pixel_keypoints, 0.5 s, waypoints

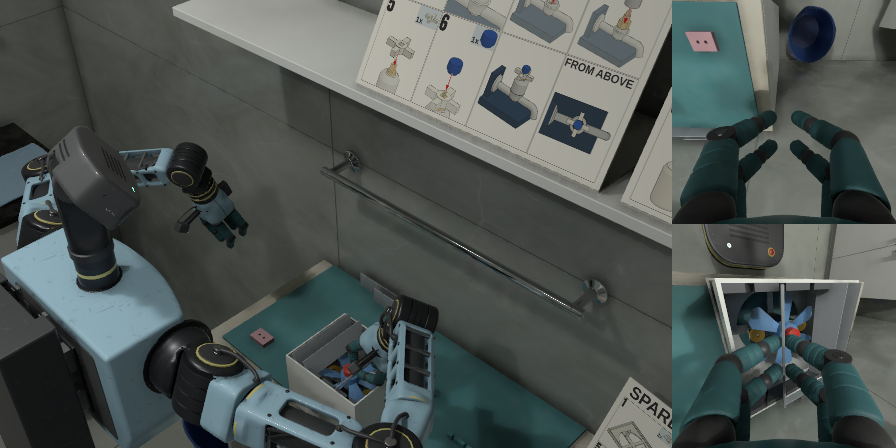R 55 254 1538, -30 46 84, -62 -76 20, 1, tips 18 -9 131, 19 8 131, -19 8 131, -19 -9 131. L -222 20 1795, 29 60 74, -68 -42 60, 14, tips 19 15 131, 19 -15 131, -19 -15 131, -19 15 131. Camera 1264, -5 -80 -60

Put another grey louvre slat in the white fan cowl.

R552673500535719499523697501t500495501i500507500m500506500r500495500 L372460500391509499399517501t500501500i500500500m500499500r500500500
